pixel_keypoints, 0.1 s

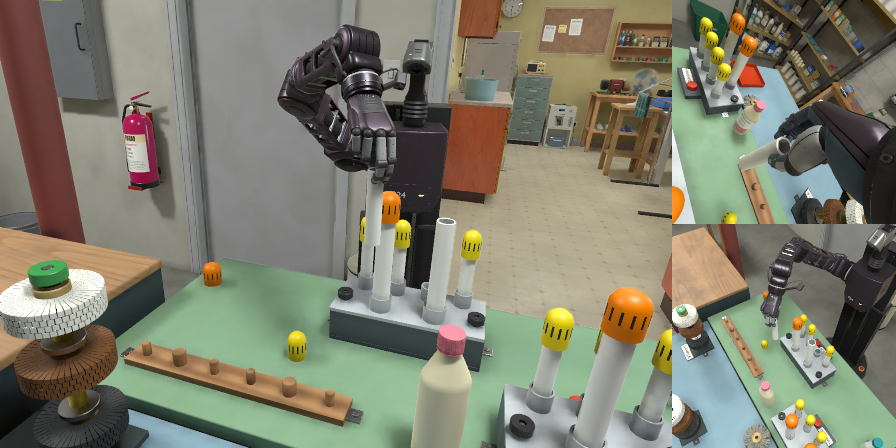R 62 -77 684, -3 93 37, 25 36 -90, 19, tips 13 22 104, 20 53 105, 5 54 105, -8 35 48, -18 34 43. Base. Camera 1451, 3 -93 -37

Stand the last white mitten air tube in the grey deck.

R566259528556378516563382537t501514496i499494498m500492497r500501499l500500500 B500500500
